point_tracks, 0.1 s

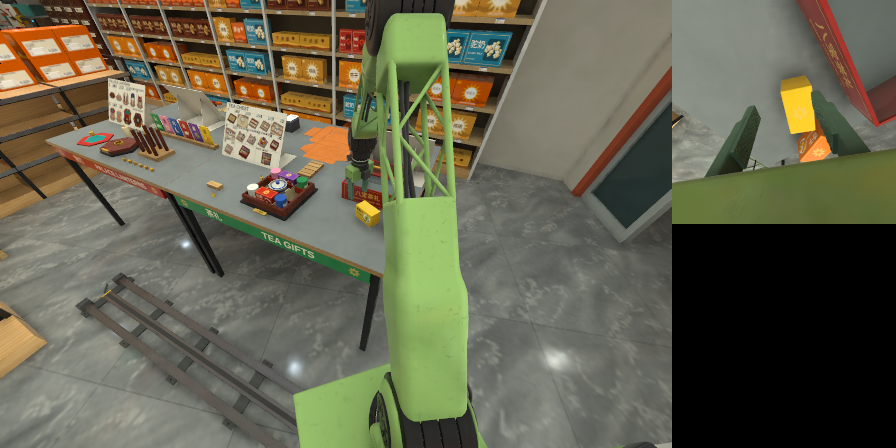R 91 -127 1042, 0 72 69, 76 -45 47, 68. Base. Head -16 43. Camera 746, 0 -73 -69
0: (358.6, 167.4, 0.959)
1: (349.0, 196.9, 1.021)
2: (364.2, 188.6, 1.062)
base: (0.000, 0.000, 0.000)
head: (-0.280, 0.758)

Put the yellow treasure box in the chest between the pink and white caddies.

0: (365.2, 172.3, 0.968)
1: (355.1, 201.0, 1.031)
2: (370.3, 193.0, 1.070)
